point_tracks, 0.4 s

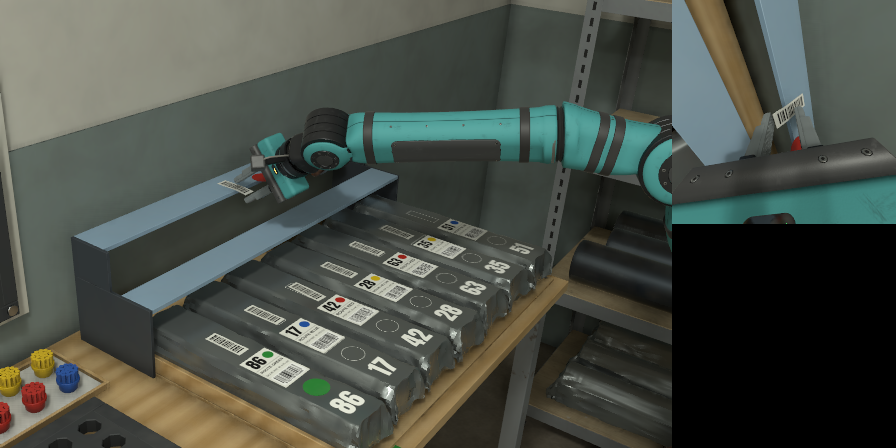R -165 -67 1481, -68 33 66, -46 -89 -3, 30. Camera 782, 5 -90 -43
0: (287.4, 161.8, 1.402)
1: (252.3, 198.7, 1.482)
2: (239.5, 174.5, 1.480)

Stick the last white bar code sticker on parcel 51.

0: (288.4, 158.5, 1.401)
1: (253.2, 195.6, 1.481)
2: (240.4, 171.3, 1.479)
